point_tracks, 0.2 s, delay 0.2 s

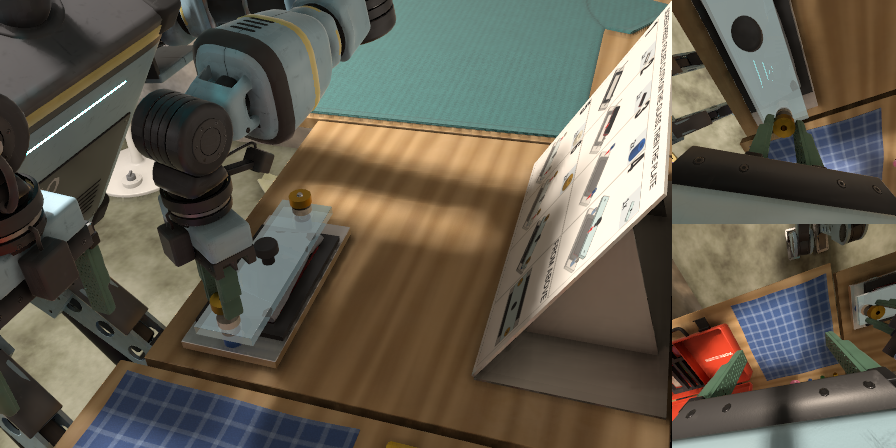R -234 102 638, 9 79 60, 42 -58 70, 110. L -123 80 836, 9 80 60, 59 44 -68, 28. Camera 635, -9 -79 -60
0: (2.9, 231.9, 0.566)
1: (-3.6, 403.4, 0.593)
2: (103.2, 295.3, 0.684)
10: (200.4, 207.7, 0.764)
11: (233.4, 308.0, 0.820)
12: (211.7, 285.8, 0.852)

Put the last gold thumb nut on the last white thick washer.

10: (202.3, 212.2, 0.768)
11: (233.9, 310.7, 0.825)
12: (214.2, 290.5, 0.854)
